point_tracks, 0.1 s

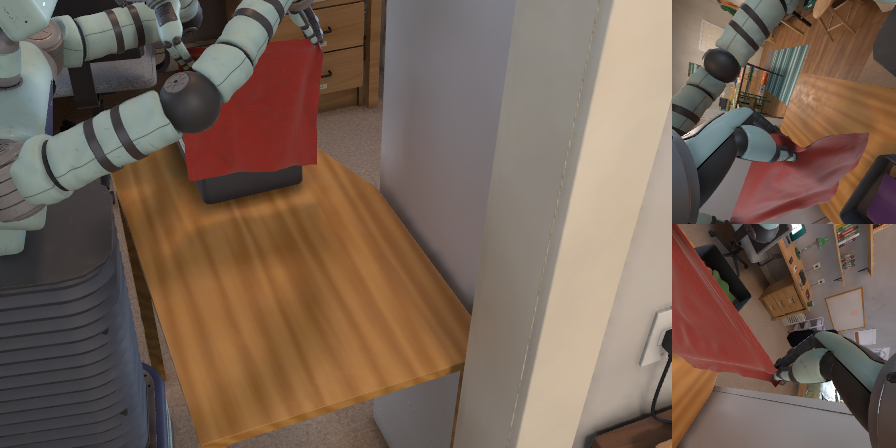R -41 -339 1549, 37 70 61, -12 -61 78, 0, tips 12 40 104, 19 42 106, 2 39 105. L -268 -289 1533, 35 66 66, -22 -63 74, 0, tips 10 -34 106, 18 -39 105, 4 -40 107. Base. Camera 1877, 0 -78 -63
0: (286.3, -19.2, 1.476)
1: (313.2, 40.7, 1.542)
2: (312.0, 35.9, 1.557)
3: (0.012, 0.040, 0.104)
4: (0.019, 0.042, 0.106)
5: (0.002, 0.039, 0.105)
10: (154.7, 8.8, 1.453)
11: (187.0, 60.9, 1.540)
12: (187.9, 66.3, 1.526)
13: (0.010, -0.034, 0.106)
14: (0.018, -0.039, 0.105)
15: (0.004, -0.040, 0.107)
base: (0.000, 0.000, 0.000)

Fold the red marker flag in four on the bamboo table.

0: (286.4, -19.1, 1.483)
1: (312.2, 39.9, 1.552)
2: (310.4, 35.0, 1.568)
3: (0.015, 0.061, 0.095)
4: (0.015, 0.026, 0.098)
5: (0.004, 0.033, 0.101)
10: (155.7, 1.6, 1.459)
11: (185.1, 55.9, 1.545)
12: (185.8, 61.1, 1.529)
13: (0.015, -0.060, 0.095)
14: (0.016, -0.026, 0.098)
15: (0.004, -0.031, 0.101)
